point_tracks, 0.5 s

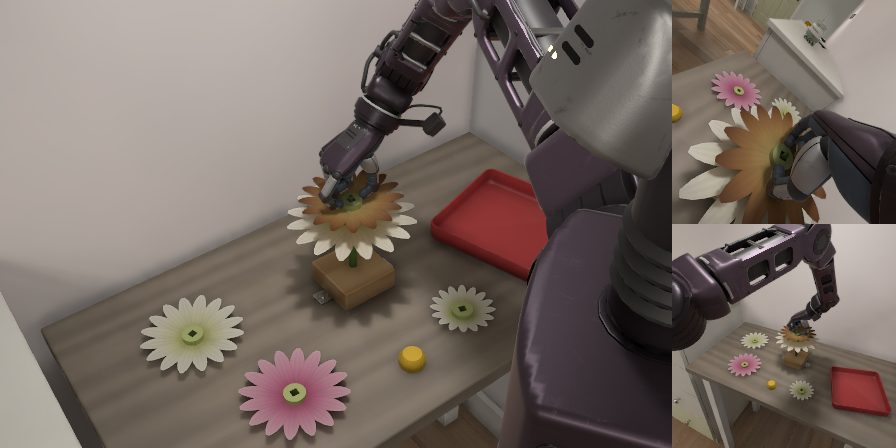R 21 -29 1074, 4 77 64, -86 36 -37, 15, tips 14 20 91, 15 58 91, 5 37 55, -9 35 49, -18 34 45. Base. Camera 819, -4 -77 -64
0: (346.9, 129.5, 0.997)
1: (360.3, 198.0, 1.080)
2: (339.1, 206.7, 1.067)
3: (0.014, 0.020, 0.091)
4: (0.015, 0.058, 0.091)
5: (0.005, 0.037, 0.055)
6: (-0.009, 0.035, 0.049)
7: (-0.018, 0.034, 0.045)
base: (0.000, 0.000, 0.000)

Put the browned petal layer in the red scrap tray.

0: (364.7, 96.6, 0.978)
1: (377.4, 171.2, 1.057)
2: (355.0, 175.5, 1.052)
3: (0.014, 0.021, 0.090)
4: (0.015, 0.055, 0.090)
5: (0.005, 0.037, 0.057)
6: (-0.009, 0.035, 0.050)
7: (-0.018, 0.034, 0.046)
